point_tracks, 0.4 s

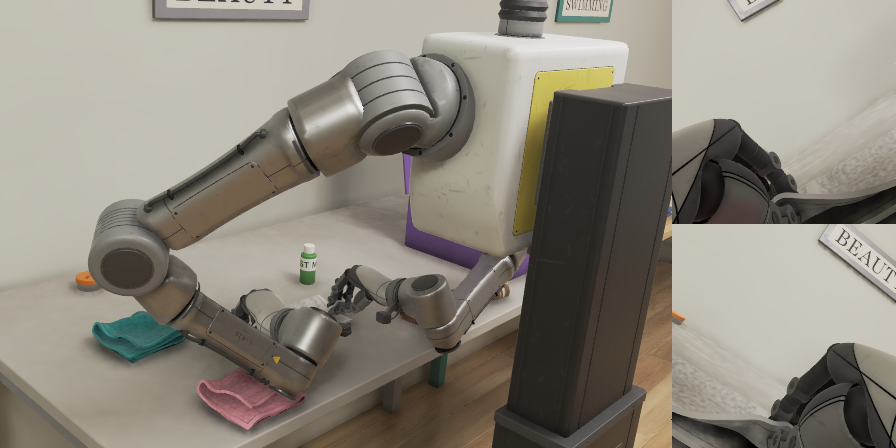R 6 167 1527, -51 58 64, -45 -81 37, 0, tips 18 48 133, 26 61 136, 6 61 136, -11 53 131. L -152 197 1402, -39 55 74, 46 81 -37, 0, tips 18 -48 133, 26 -61 136, 6 -60 135, -11 -55 131. Base. Camera 667, 7 -95 -31
0: (370.1, 274.2, 1.450)
1: (340.3, 310.3, 1.523)
2: (335.8, 301.8, 1.531)
3: (0.018, 0.048, 0.133)
4: (0.026, 0.061, 0.136)
5: (0.006, 0.061, 0.136)
6: (-0.011, 0.053, 0.131)
10: (273.8, 298.8, 1.314)
11: (254.8, 334.7, 1.399)
12: (250.3, 325.3, 1.406)
13: (0.018, -0.048, 0.133)
14: (0.026, -0.061, 0.136)
15: (0.006, -0.060, 0.135)
16: (-0.011, -0.055, 0.131)
base: (0.000, 0.000, 0.000)

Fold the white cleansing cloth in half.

0: (371.5, 280.9, 1.450)
1: (340.5, 314.7, 1.525)
2: (336.1, 306.0, 1.532)
3: (0.019, 0.065, 0.126)
4: (0.022, 0.045, 0.130)
5: (0.006, 0.053, 0.132)
10: (275.0, 306.1, 1.314)
11: (254.7, 339.1, 1.401)
12: (250.4, 329.5, 1.408)
13: (0.019, -0.064, 0.126)
14: (0.023, -0.048, 0.130)
15: (0.006, -0.055, 0.132)
